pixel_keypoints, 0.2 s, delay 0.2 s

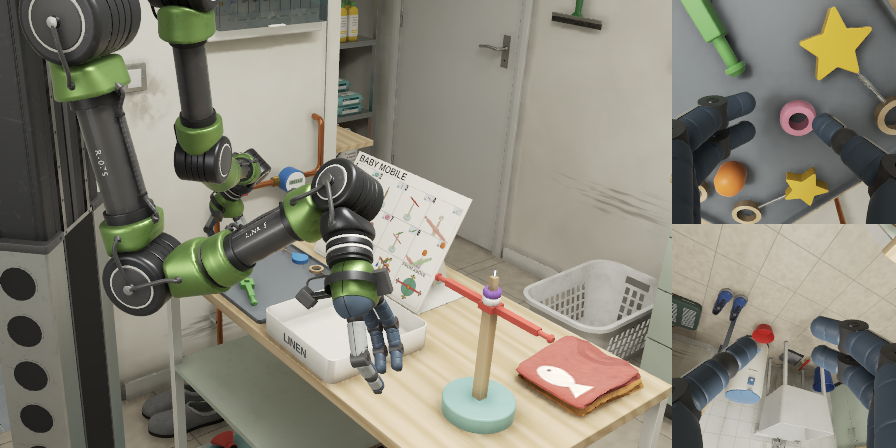R 59 188 1038, 30 93 20, 31 -29 90, 38, tips 0 -28 145, 12 27 147, -12 27 146. L -283 58 2116, -2 92 39, -97 -11 22, 41, tips 0 29 145, 12 -28 147, -12 -28 147. Base. Camera 964, 3 -92 -40

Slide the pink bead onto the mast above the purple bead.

R517589500539731502550703498t500500500i500499500m500500500 L387470509376529511400534509t500500500i500500500m500500500 B500500500
